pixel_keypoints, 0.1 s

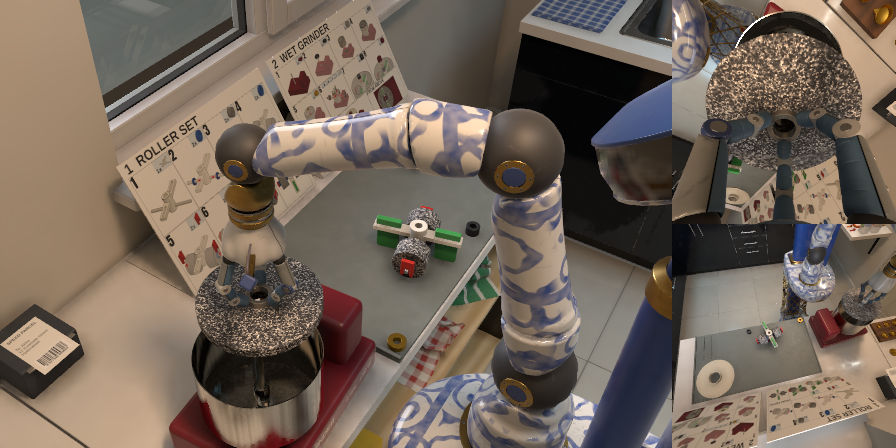R -112 99 1080, -1 73 68, -87 -34 36, 32, tips 0 -24 146, 21 12 146, -21 12 146. Base. Camera 1961, 1 -74 -67

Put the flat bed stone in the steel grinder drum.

R413542490430638492408625487t500526486i468480477m530481479 B500500500
